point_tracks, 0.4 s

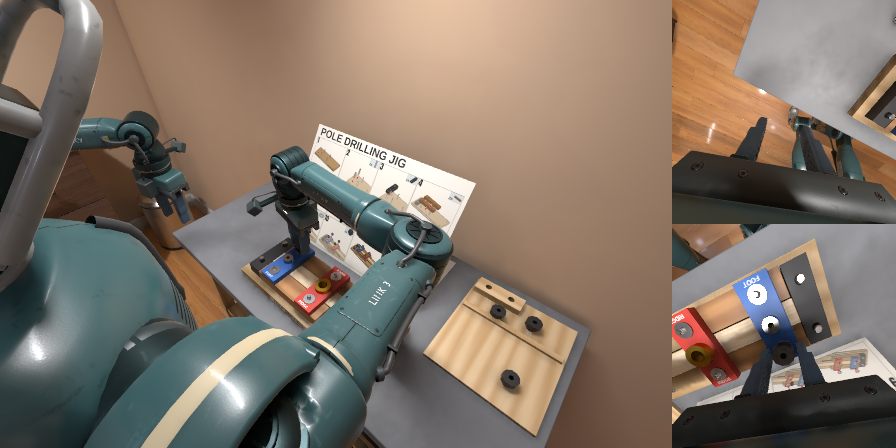R -84 45 750, 1 75 66, -58 -53 62, 35. L -379 -24 760, 2 75 66, 88 30 -37, 47. Base. Camera 618, -2 -75 -66
0: (294.0, 201.4, 0.671)
1: (305.1, 249.1, 0.733)
2: (293.2, 235.9, 0.767)
10: (155.5, 169.1, 0.682)
11: (184.9, 217.0, 0.748)
12: (165.3, 208.9, 0.773)
base: (0.000, 0.000, 0.000)

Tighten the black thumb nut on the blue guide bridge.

0: (293.4, 201.5, 0.671)
1: (310.5, 242.7, 0.748)
2: (287.4, 242.0, 0.752)
